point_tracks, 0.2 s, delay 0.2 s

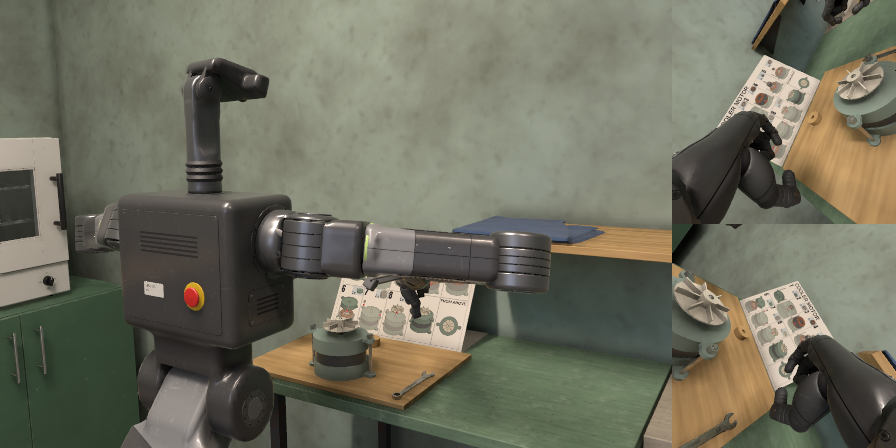R 174 195 1486, 22 83 51, -18 -48 86, 12, tips 17 28 106, 17 66 108, 7 44 74, -10 40 66, -21 39 60. L -138 157 1661, 23 90 38, -92 32 -20, 23, tips 17 -20 107, 16 -73 108, 6 -44 74, -10 -40 66, -21 -39 60. Base. Camera 595, -2 -99 -15
0: (402.5, 266.5, 1.425)
1: (413.5, 312.7, 1.472)
2: (409.5, 304.5, 1.500)
3: (0.017, 0.028, 0.106)
4: (0.017, 0.066, 0.108)
5: (0.007, 0.044, 0.074)
6: (-0.010, 0.040, 0.066)
7: (-0.021, 0.039, 0.060)
10: (267.9, 243.1, 1.615)
11: (272.5, 287.7, 1.656)
12: (288.6, 281.8, 1.665)
13: (0.017, -0.020, 0.107)
14: (0.016, -0.073, 0.108)
15: (0.006, -0.044, 0.074)
16: (-0.010, -0.040, 0.066)
17: (-0.021, -0.039, 0.060)
base: (0.000, 0.000, 0.000)

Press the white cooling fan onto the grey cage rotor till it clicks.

0: (402.6, 266.5, 1.425)
1: (413.5, 312.8, 1.472)
2: (409.5, 304.4, 1.500)
3: (0.017, 0.027, 0.106)
4: (0.017, 0.067, 0.108)
7: (-0.021, 0.039, 0.059)
10: (253.9, 244.1, 1.630)
11: (260.6, 285.5, 1.685)
12: (276.4, 279.3, 1.690)
15: (0.006, -0.044, 0.073)
16: (-0.010, -0.040, 0.065)
17: (-0.022, -0.039, 0.060)
